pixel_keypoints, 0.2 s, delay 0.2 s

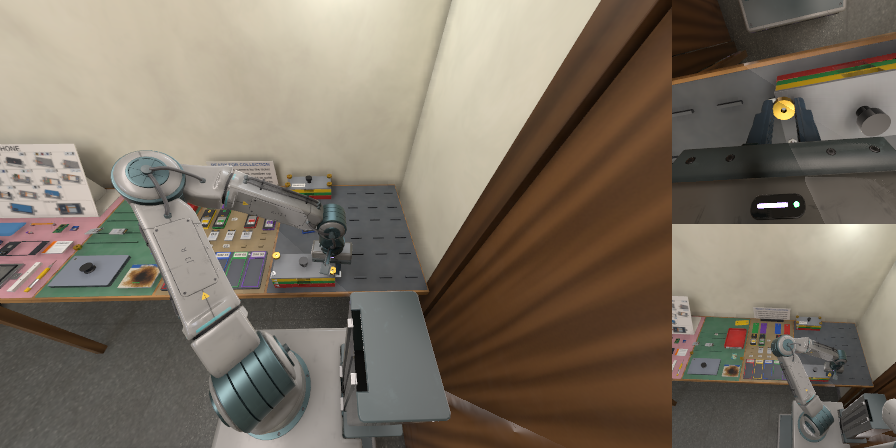R -11 145 711, 0 67 74, -100 -6 6, 23. Base. Head -91 47. Camera 705, 0 -68 -74

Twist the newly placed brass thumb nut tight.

R495534501503562516487574486 B500500500 E501500
